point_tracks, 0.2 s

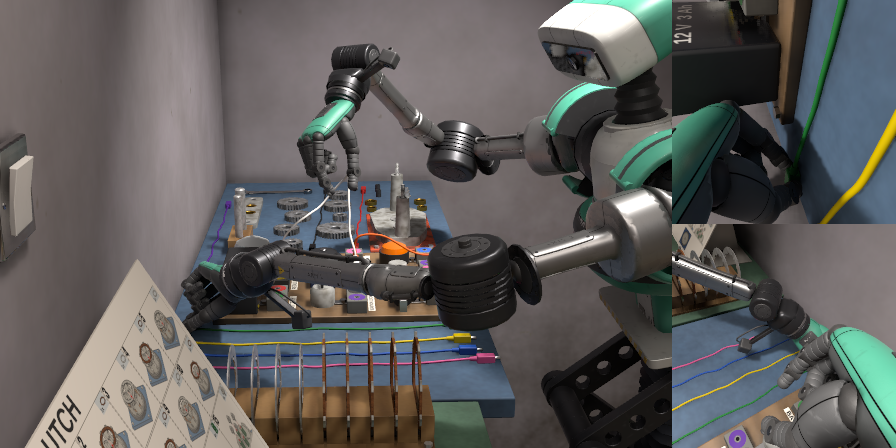R 7 -61 1511, 25 97 -1, -78 19 -60, 16, tips 15 25 124, 15 69 125, 6 44 75, -10 40 66, -22 39 60. L -231 157 1500, -75 63 20, -1 30 -95, 0, tips 15 -36 124, 16 -58 126, 6 -44 68, -9 -40 60, -21 -39 55. Base. Camera 591, -2 -96 -29
0: (320.9, 108.8, 1.512)
1: (348.8, 181.7, 1.521)
2: (330.7, 185.6, 1.500)
3: (0.015, 0.025, 0.124)
4: (0.015, 0.069, 0.125)
5: (0.006, 0.044, 0.075)
6: (-0.010, 0.040, 0.066)
7: (-0.022, 0.039, 0.060)
10: (242.1, 276.8, 1.476)
11: (183.8, 327.2, 1.490)
12: (185.8, 322.0, 1.509)
13: (0.015, -0.036, 0.124)
14: (0.016, -0.058, 0.126)
15: (0.006, -0.044, 0.068)
16: (-0.009, -0.040, 0.060)
17: (-0.021, -0.039, 0.055)
base: (0.000, 0.000, 0.000)

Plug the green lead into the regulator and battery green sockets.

0: (319.4, 109.2, 1.511)
1: (347.4, 182.2, 1.521)
2: (329.1, 186.1, 1.499)
4: (0.015, 0.068, 0.125)
5: (0.006, 0.044, 0.074)
7: (-0.021, 0.039, 0.060)
10: (242.3, 274.1, 1.474)
11: (184.1, 324.7, 1.488)
12: (186.0, 319.6, 1.507)
13: (0.017, -0.048, 0.120)
14: (0.018, -0.043, 0.121)
15: (0.006, -0.044, 0.065)
16: (-0.009, -0.040, 0.058)
17: (-0.021, -0.040, 0.053)
